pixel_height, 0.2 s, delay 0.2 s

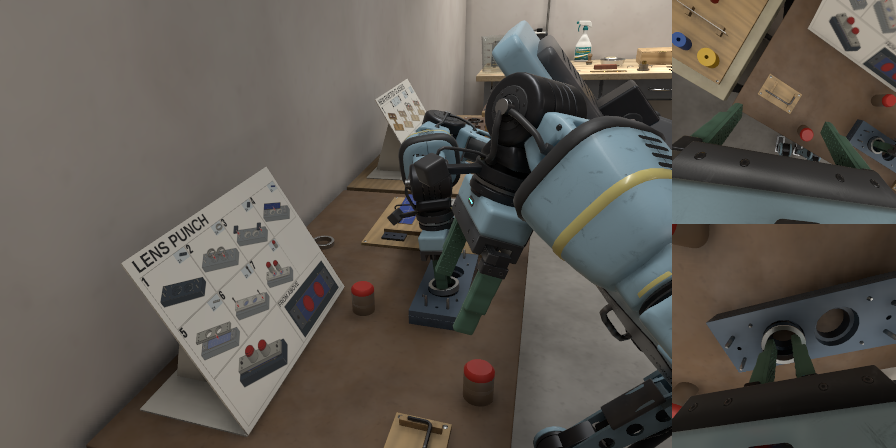R 174 517 868, 12 99 -4, 36 0 93, 22. L 113 311 500, -34 94 2, 2 -1 100, 110. Base. Camera 556, -3 40 92, 100 7 0

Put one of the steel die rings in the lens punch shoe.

R442282035500500501502 L454290245
